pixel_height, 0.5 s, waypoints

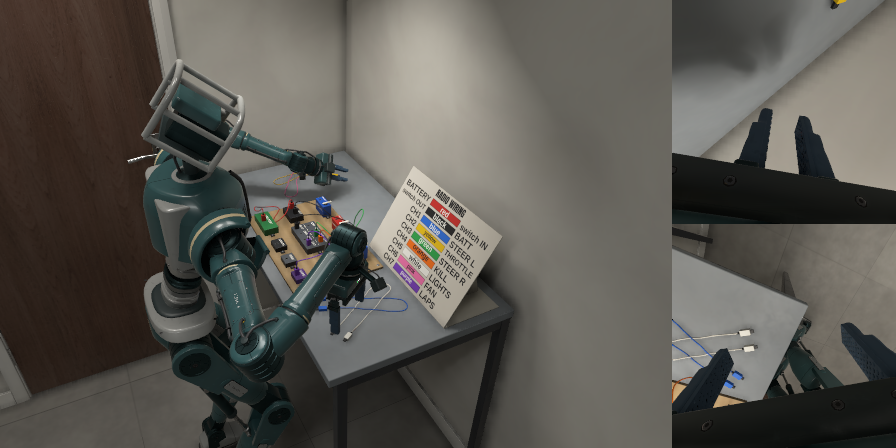R 23 903 945, -1 100 0, -48 0 -88, 110. L 25 1035 1815, 78 47 40, 7 -72 69, 25. Base. Camera 1109, 0 57 82, 100 1 0

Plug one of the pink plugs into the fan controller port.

R347311205 L315158068443407483500 B500500500
